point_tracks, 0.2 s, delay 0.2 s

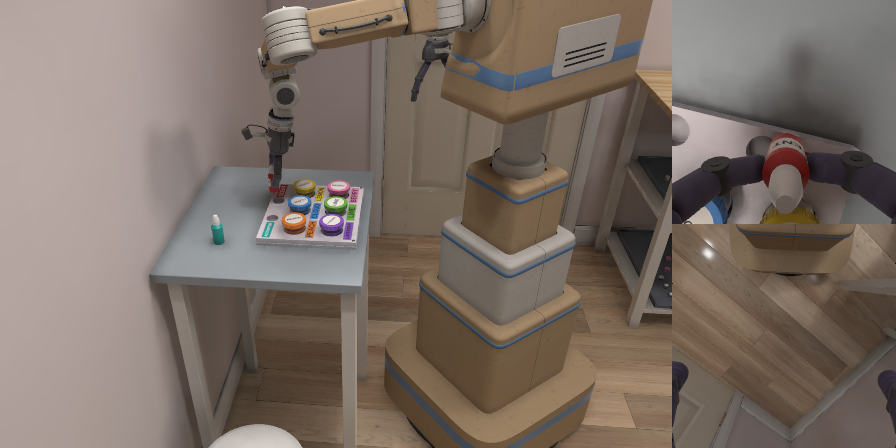R 281 -379 1717, 3 85 53, -84 30 -44, 126, tips 0 -74 146, 0 74 147. L -154 -103 1480, -16 84 51, -17 -54 83, 20, tips 0 20 129, 0 -17 130. Base. Camera 1559, -2 -84 -54
0: (435.8, 48.1, 1.653)
1: (452.7, 85.0, 1.749)
2: (413.2, 95.6, 1.684)
3: (0.000, -0.074, 0.146)
4: (0.000, 0.074, 0.147)
10: (277.6, 136.6, 1.418)
11: (271.6, 177.4, 1.497)
12: (273.1, 185.3, 1.463)
13: (0.000, 0.020, 0.129)
14: (0.000, -0.017, 0.130)
base: (0.000, 0.000, 0.000)

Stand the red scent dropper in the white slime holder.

0: (435.8, 48.1, 1.653)
1: (452.7, 85.0, 1.749)
2: (413.2, 95.6, 1.685)
10: (281.5, 143.4, 1.407)
11: (275.8, 185.7, 1.479)
12: (276.8, 190.8, 1.458)
13: (0.000, 0.012, 0.125)
14: (0.000, -0.004, 0.124)
